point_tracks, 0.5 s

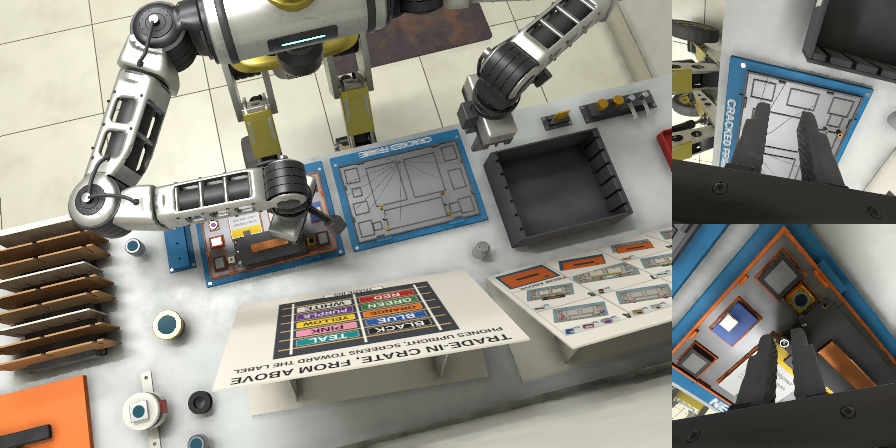R -69 0 1010, 2 29 96, -29 92 -27, 14. L 244 -153 959, 2 29 96, 24 93 -28, 25. Base. Camera 989, -2 -29 -96
0: (291.1, 202.0, 0.895)
1: (300.3, 214.6, 1.014)
2: (294.6, 231.4, 1.005)
10: (491.3, 101.5, 0.844)
11: (478.1, 147.1, 0.953)
12: (470.1, 124.5, 0.966)
base: (0.000, 0.000, 0.000)

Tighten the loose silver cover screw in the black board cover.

0: (290.9, 201.9, 0.895)
1: (300.0, 218.4, 1.012)
2: (294.7, 227.6, 1.007)
10: (491.2, 101.5, 0.844)
11: (478.1, 147.1, 0.953)
12: (470.1, 124.5, 0.966)
